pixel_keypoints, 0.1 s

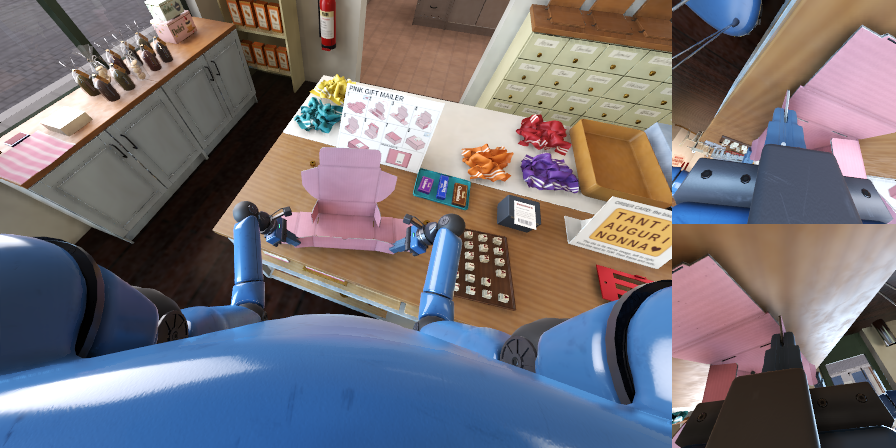R 217 90 836, -58 38 72, -24 76 -60, 3. L -151 67 848, 58 45 68, -11 -79 61, 3. Base. Camera 827, 0 -48 -88

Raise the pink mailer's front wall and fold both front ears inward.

R583518497555532490554534497 L436504498462523491462525497 B500500500
